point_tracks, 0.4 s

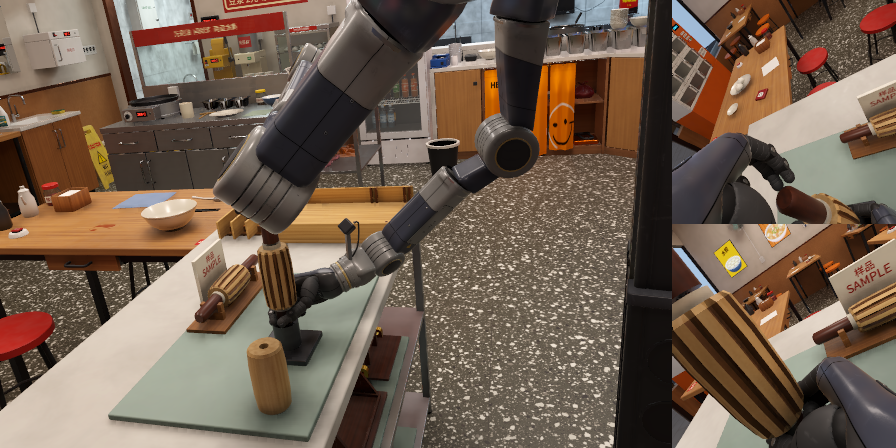R -103 171 988, -44 66 -61, -85 -10 52, 0, tips 17 36 123, 17 53 124, 6 45 62, -10 43 56, -22 42 51. L -121 -29 926, 11 93 36, 99 -13 1, 36, tips 15 -21 124, 24 -72 125, 7 -72 125, -10 -40 66, -21 -39 59. Base. Camera 581, -12 -93 -36
0: (308.8, 271.2, 1.061)
1: (281.4, 320.2, 0.983)
2: (272.5, 318.1, 0.993)
3: (0.017, 0.036, 0.123)
4: (0.017, 0.053, 0.124)
5: (0.006, 0.045, 0.062)
6: (-0.010, 0.043, 0.056)
7: (-0.022, 0.042, 0.051)
10: (250.7, 135.2, 0.884)
11: (279.6, 203.7, 0.927)
12: (246.0, 207.9, 0.926)
13: (0.015, -0.021, 0.124)
14: (0.024, -0.072, 0.125)
15: (0.007, -0.072, 0.125)
16: (-0.010, -0.040, 0.066)
17: (-0.021, -0.039, 0.059)
base: (0.000, 0.000, 0.000)

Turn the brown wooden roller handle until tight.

0: (308.5, 270.3, 1.063)
1: (281.1, 319.2, 0.986)
2: (272.2, 317.2, 0.996)
3: (0.016, 0.049, 0.118)
4: (0.018, 0.044, 0.121)
5: (0.006, 0.045, 0.063)
6: (-0.010, 0.044, 0.055)
7: (-0.021, 0.041, 0.051)
10: (250.2, 136.0, 0.886)
11: (276.4, 204.9, 0.928)
12: (248.8, 208.4, 0.928)
13: (0.015, -0.026, 0.124)
14: (0.024, -0.067, 0.125)
15: (0.007, -0.067, 0.125)
16: (-0.010, -0.040, 0.065)
